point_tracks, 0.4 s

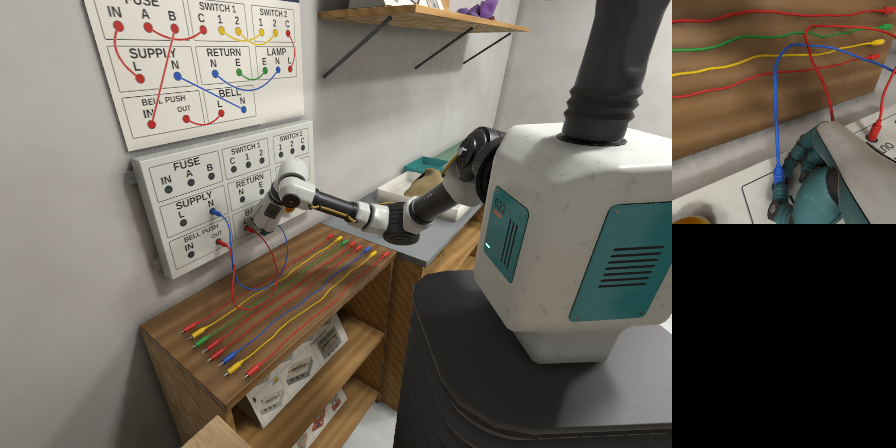R -212 -9 1006, -39 7 92, -36 90 -22, 2, tips 18 33 107, 19 54 109, 6 45 63, -10 43 56, -22 42 51. Base. Camera 1404, 0 -88 -47
0: (273.8, 216.6, 0.896)
1: (266.2, 216.7, 1.008)
2: (263.3, 223.2, 1.003)
3: (0.018, 0.033, 0.107)
4: (0.019, 0.054, 0.109)
5: (0.006, 0.045, 0.063)
6: (-0.010, 0.043, 0.056)
7: (-0.022, 0.042, 0.051)
base: (0.000, 0.000, 0.000)

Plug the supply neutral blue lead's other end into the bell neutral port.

0: (272.3, 216.1, 0.900)
1: (264.7, 216.4, 1.013)
2: (262.0, 222.4, 1.008)
3: (0.019, 0.052, 0.096)
4: (0.023, 0.035, 0.095)
5: (0.006, 0.045, 0.064)
6: (-0.010, 0.043, 0.057)
7: (-0.022, 0.042, 0.052)
